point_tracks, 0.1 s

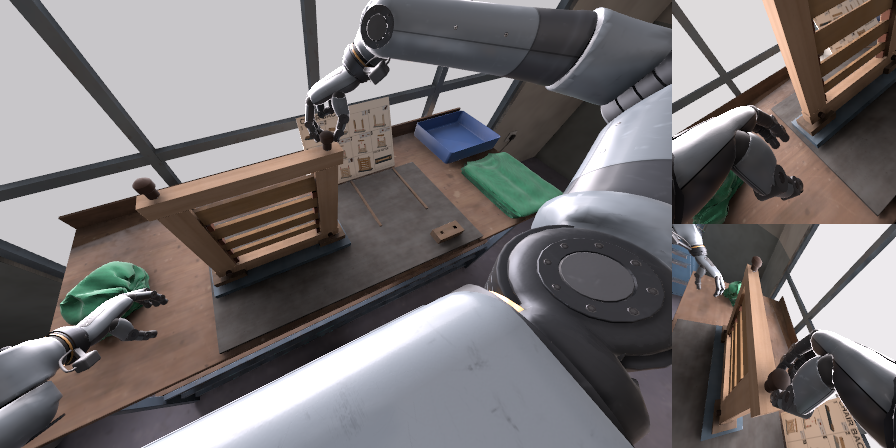R -20 -202 507, 0 61 79, -98 -15 12, 20, tips 17 26 123, 25 67 124, 6 59 124, -14 43 56. L -437 224 539, 24 48 84, 17 83 -53, 56, tips 17 -10 124, 27 -82 125, 6 -83 125, -16 -83 121. Base. Head -24 55. Camera 742, 0 -57 -82
0: (323.8, 73.5, 0.412)
1: (334.8, 134.8, 0.505)
2: (317.4, 132.9, 0.510)
3: (0.017, 0.026, 0.123)
4: (0.025, 0.067, 0.124)
5: (0.006, 0.059, 0.124)
6: (-0.014, 0.043, 0.056)
10: (96.8, 307.9, 0.438)
11: (149.3, 333.2, 0.519)
12: (157.3, 300.2, 0.559)
13: (0.017, -0.010, 0.124)
14: (0.027, -0.082, 0.125)
15: (0.006, -0.083, 0.125)
16: (-0.016, -0.083, 0.121)
base: (0.000, 0.000, 0.000)
head: (-0.418, 0.960)

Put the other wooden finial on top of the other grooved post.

0: (327.6, 74.6, 0.410)
1: (331.8, 136.1, 0.503)
2: (322.3, 132.5, 0.510)
3: (0.019, 0.046, 0.118)
4: (0.024, 0.054, 0.121)
5: (0.006, 0.054, 0.121)
6: (-0.013, 0.042, 0.056)
10: (96.7, 308.1, 0.438)
11: (149.3, 333.4, 0.519)
12: (157.3, 300.3, 0.559)
13: (0.017, -0.011, 0.124)
16: (-0.016, -0.082, 0.121)
